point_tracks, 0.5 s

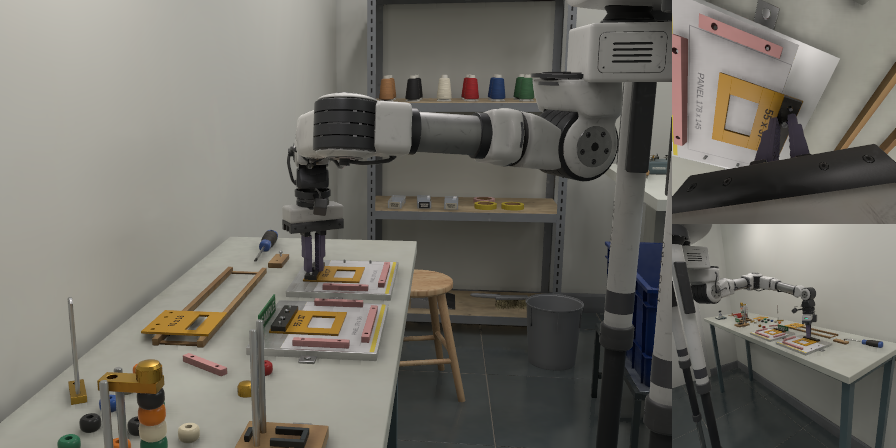R -44 81 1472, 1 98 21, -91 9 -41, 13. Base. Camera 425, -1 -98 -21
0: (311.9, 204.3, 1.446)
1: (320.4, 263.3, 1.478)
2: (304.9, 265.2, 1.465)
base: (0.000, 0.000, 0.000)

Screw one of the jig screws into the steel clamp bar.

0: (312.0, 203.7, 1.445)
1: (313.1, 261.4, 1.487)
2: (312.0, 265.9, 1.455)
